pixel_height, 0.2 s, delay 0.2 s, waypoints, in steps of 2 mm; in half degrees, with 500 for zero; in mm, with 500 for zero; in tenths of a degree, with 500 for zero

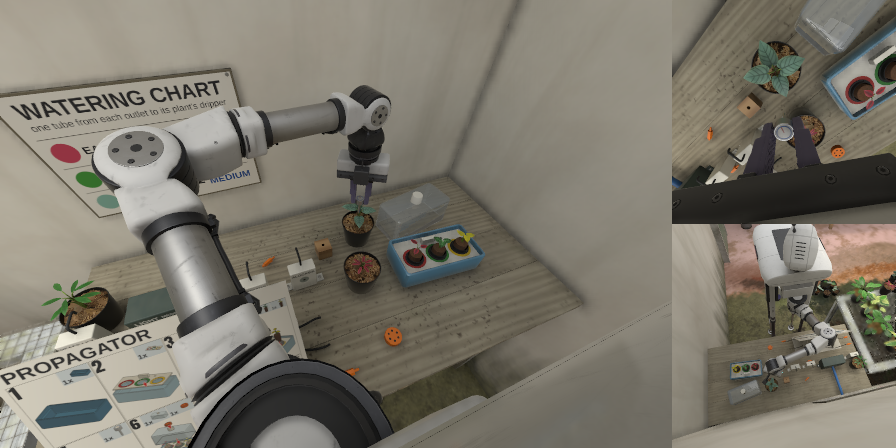R 60 433 479, 0 100 0, 98 0 -17, 21. Base. Camera 1465, 0 74 67, 100 0 0

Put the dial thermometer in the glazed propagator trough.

R398200510500475500494 B500500500
